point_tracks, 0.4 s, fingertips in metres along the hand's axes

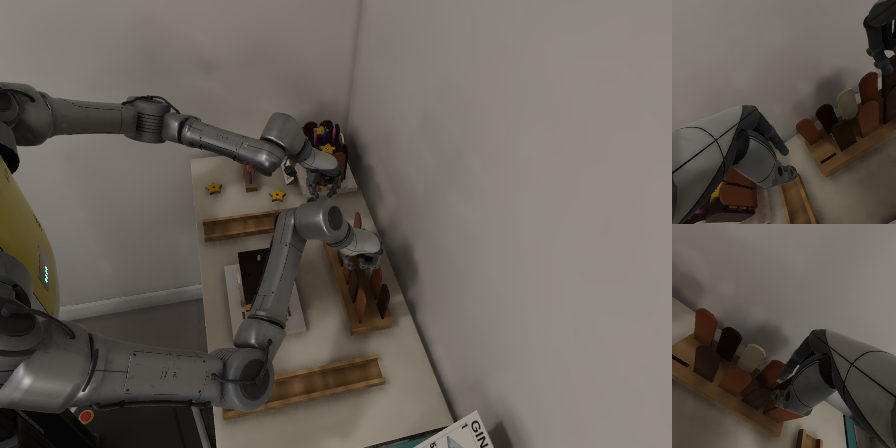R 54 97 1152, -8 65 76, 96 -14 22, 7, tips 16 33 134, 17 66 135, 7 47 80, -11 43 71. L -34 -80 1270, -8 65 75, -97 14 -22, 9, tips 16 -33 135, 16 -69 136, 7 -47 80, -11 -44 71. Base. Camera 1105, 8 -65 -75
0: (363.4, 231.5, 1.062)
1: (352.0, 264.1, 1.149)
2: (362.8, 262.2, 1.155)
3 thumb: (0.016, 0.033, 0.134)
4 index: (0.017, 0.066, 0.135)
5 middle: (0.007, 0.047, 0.080)
6 ring: (-0.011, 0.043, 0.071)
10: (325.1, 159.0, 1.180)
11: (316.9, 193.6, 1.267)
12: (327.4, 192.3, 1.273)
13 thumb: (0.016, -0.033, 0.135)
14 index: (0.016, -0.069, 0.136)
15 middle: (0.007, -0.047, 0.080)
16 ring: (-0.011, -0.044, 0.071)
base: (0.000, 0.000, 0.000)

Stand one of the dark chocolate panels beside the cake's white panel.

0: (363.3, 231.5, 1.062)
1: (351.5, 264.2, 1.149)
2: (363.1, 262.2, 1.155)
3 thumb: (0.016, 0.032, 0.134)
4 index: (0.017, 0.068, 0.135)
5 middle: (0.007, 0.046, 0.080)
6 ring: (-0.011, 0.043, 0.072)
10: (326.7, 158.2, 1.185)
11: (318.7, 192.6, 1.272)
12: (329.2, 191.3, 1.279)
13 thumb: (0.015, -0.033, 0.135)
